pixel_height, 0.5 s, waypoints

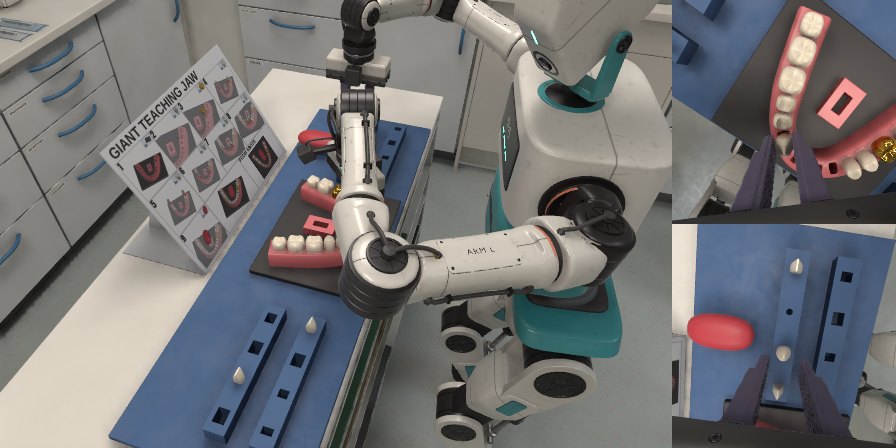R 48 679 1009, 0 100 0, 95 0 -32, 37. L 34 700 696, 0 100 0, -43 0 90, 21. Base. Camera 799, 0 70 71, 100 0 0

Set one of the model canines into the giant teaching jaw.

R355123119500500500500 L351238070500500500479 B500500500
